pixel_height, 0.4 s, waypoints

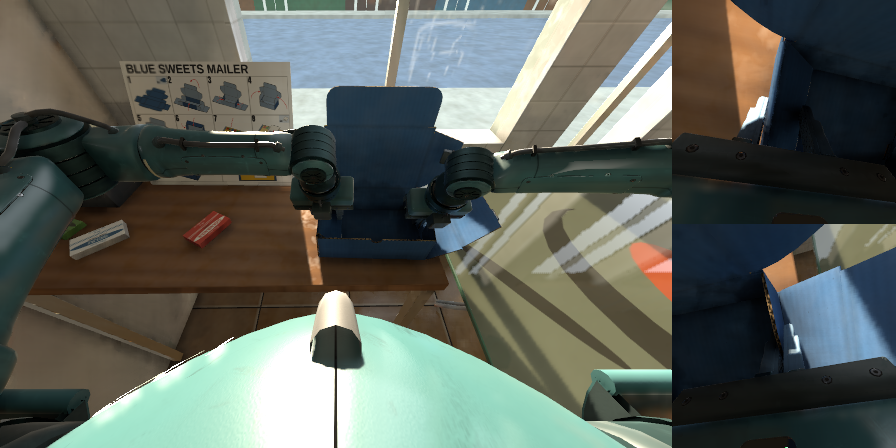R 195 390 356, 0 92 40, 100 0 0, 2. L -17 363 350, 7 93 36, 100 -5 -5, 39. Base. Head 0 49. Camera 415, 0 75 66, 100 0 0

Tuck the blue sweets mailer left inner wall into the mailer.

R417221020498500500501 L323220027500497506480 B500500500
